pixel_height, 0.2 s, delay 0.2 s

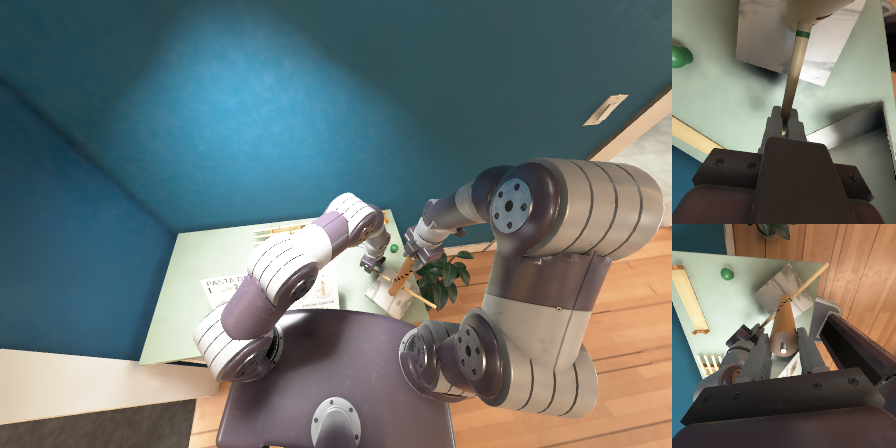R 228 608 293, 1 100 1, 38 1 -92, 37. L 130 825 361, 0 100 -2, -57 -1 -82, 11. Base. Camera 933, 0 82 57, 100 0 0

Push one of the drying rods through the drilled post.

R412259325500526501463 L372262108501526500489 B500500500
